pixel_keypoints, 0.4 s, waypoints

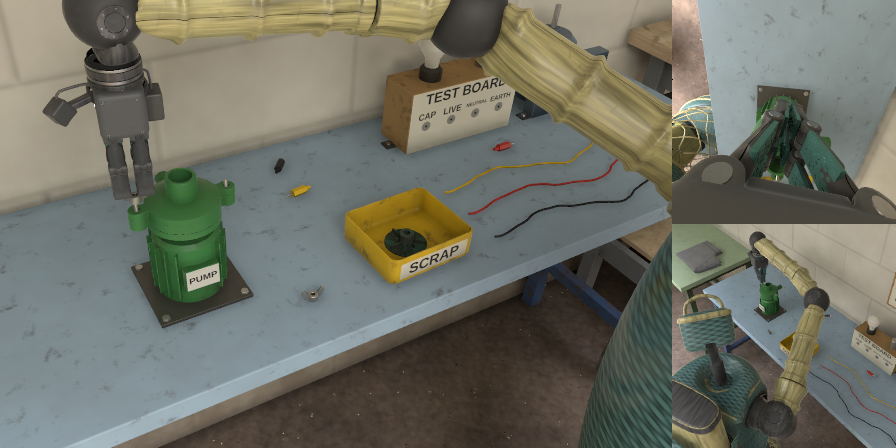R -262 -54 916, -5 78 62, -32 -60 73, 3. Camera 1519, 5 -79 -62

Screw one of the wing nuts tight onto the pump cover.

R285324507299452509297440505
